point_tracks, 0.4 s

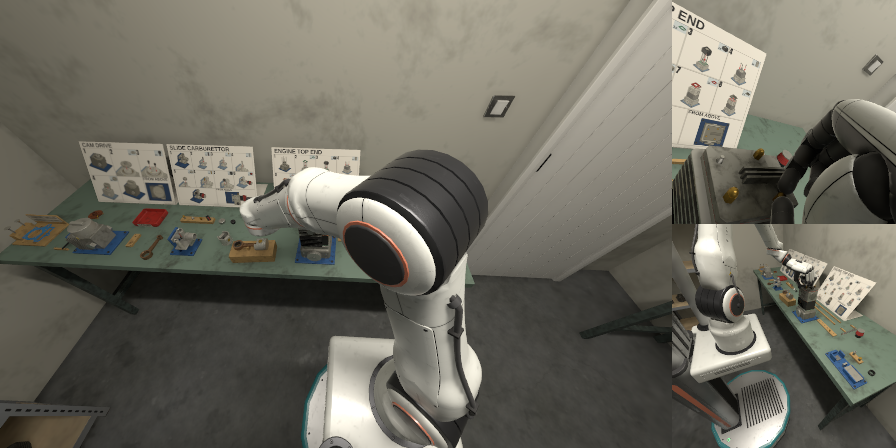R -59 -16 800, 19 44 88, 63 -74 24, 0, tips 24 51 154, 26 76 156, 9 62 98, -14 57 88, -30 57 79. Base. Head 3 49. Camera 1634, 0 -65 -76
0: (308.7, 200.6, 0.695)
1: (316.7, 220.5, 0.797)
2: (320.3, 216.4, 0.802)
3: (0.024, 0.051, 0.154)
4: (0.026, 0.076, 0.156)
5: (0.009, 0.062, 0.098)
6: (-0.014, 0.057, 0.088)
7: (-0.030, 0.057, 0.079)
base: (0.000, 0.000, 0.000)
head: (0.053, 0.862)

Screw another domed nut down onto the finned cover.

0: (311.1, 195.4, 0.707)
1: (315.0, 220.2, 0.800)
2: (320.5, 219.2, 0.800)
3: (0.026, 0.062, 0.149)
4: (0.028, 0.068, 0.152)
5: (0.009, 0.062, 0.092)
6: (-0.014, 0.058, 0.082)
7: (-0.030, 0.058, 0.074)
